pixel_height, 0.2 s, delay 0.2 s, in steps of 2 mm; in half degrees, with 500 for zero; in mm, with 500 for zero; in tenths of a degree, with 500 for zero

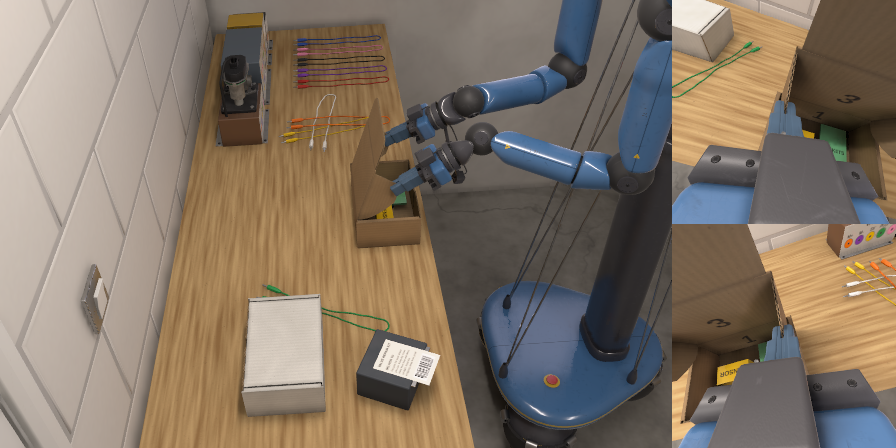R 82 1026 1465, -88 48 5, 8 3 100, 2. L 92 1026 1267, -87 48 -14, -18 -3 98, 2. Base. Camera 2056, -3 67 74, 100 5 0

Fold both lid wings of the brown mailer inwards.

R395147500499500533502 L405196500498501532502 B500500500
